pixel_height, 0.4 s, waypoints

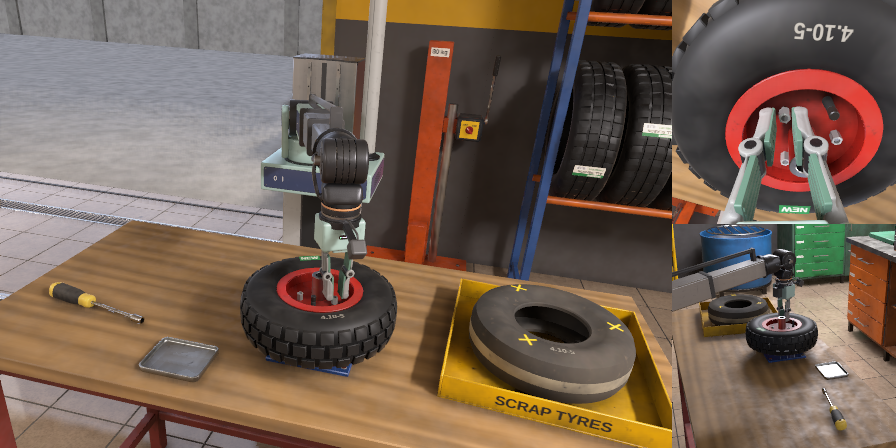R 24 449 778, 0 100 0, -95 0 -31, 14. Base. Camera 586, 2 39 92, 100 -5 0

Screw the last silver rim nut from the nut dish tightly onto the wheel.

R334289133500384500500
